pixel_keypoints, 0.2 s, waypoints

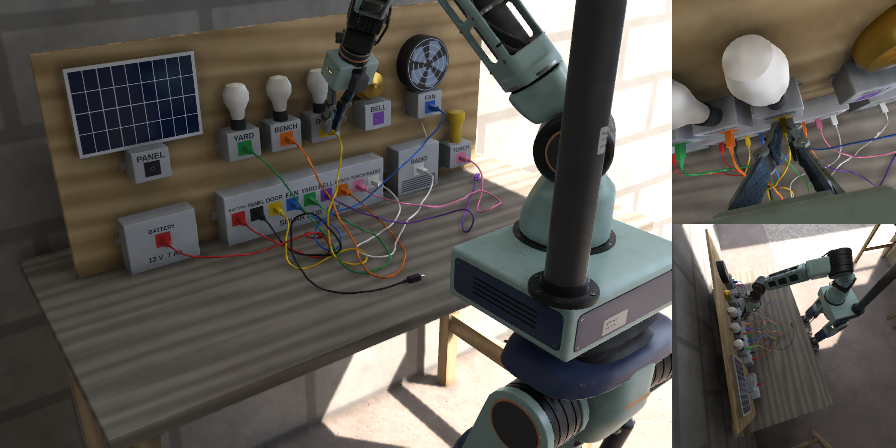R -10 -221 1518, -24 63 74, 84 -25 49, 11. Base. Camera 684, -3 -90 -43

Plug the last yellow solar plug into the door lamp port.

R507285503489348506496345503 B500500500
